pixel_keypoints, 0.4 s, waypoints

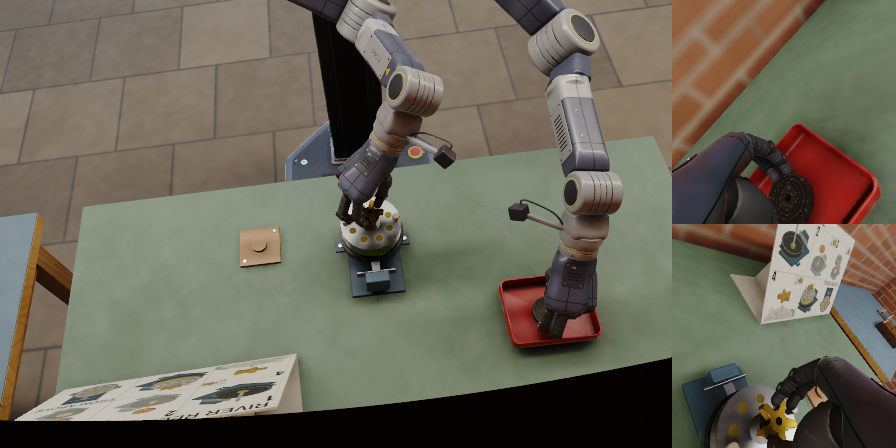R 59 -24 1043, 9 49 86, -78 57 -24, 30, tips 12 25 124, 26 67 125, 6 73 124, -10 42 56, -22 41 51. L 371 149 1031, 9 49 87, 22 -86 46, 48, tips 15 -15 124, 24 -78 126, 6 -79 125, -10 -43 56, -22 -42 51. Base. Camera 1023, -9 -49 -87

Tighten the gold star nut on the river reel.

R528418497549456502513496494t503485501i497518500m500511501r500499505l500498505 L725585502710605498709647505t501480497i499508499m500511497r500500499l500500500 B500500500
